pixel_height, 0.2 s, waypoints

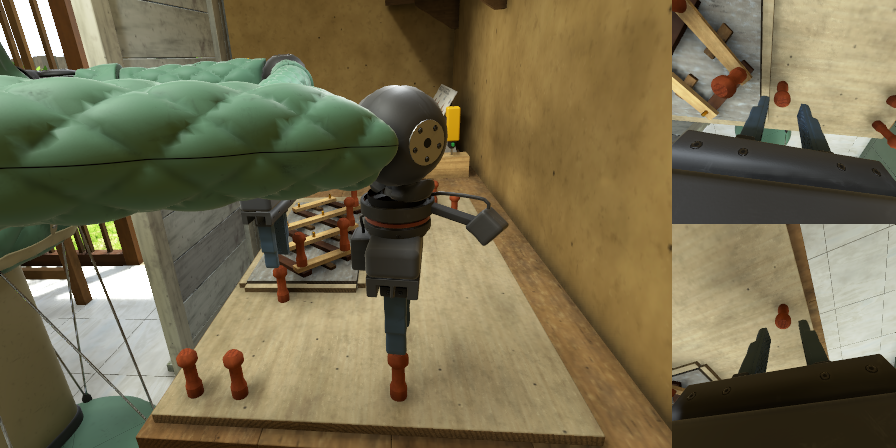R 49 274 365, 0 100 0, -23 0 -97, 38. L -115 282 588, 0 100 0, -23 0 -97, 38. Camera 387, -3 37 93, 100 7 0

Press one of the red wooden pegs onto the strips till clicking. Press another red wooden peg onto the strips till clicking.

R397333106500500500501 L276252105500500500500
